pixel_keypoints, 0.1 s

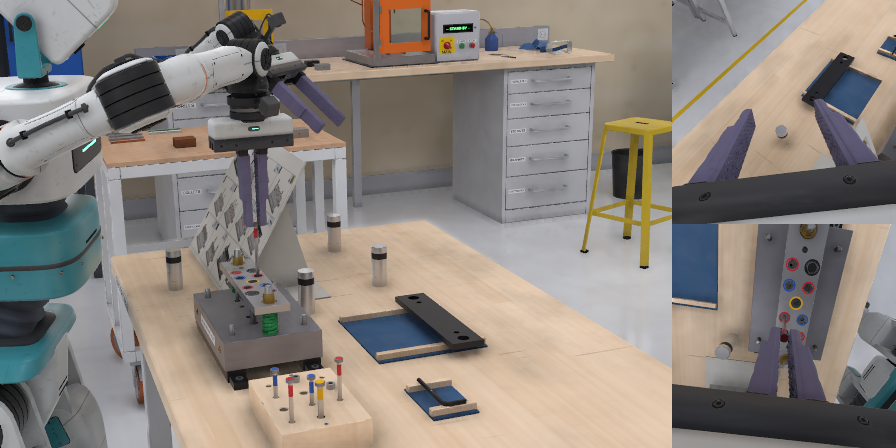R -132 -10 1635, 3 96 27, -95 11 -30, 10. L -16 -194 1889, 70 70 -18, -47 24 -85, 72. Base. Camera 636, -3 -96 -27

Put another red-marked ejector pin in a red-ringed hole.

R415392502425498501413500503 L447282500479351500502340500 B500500500
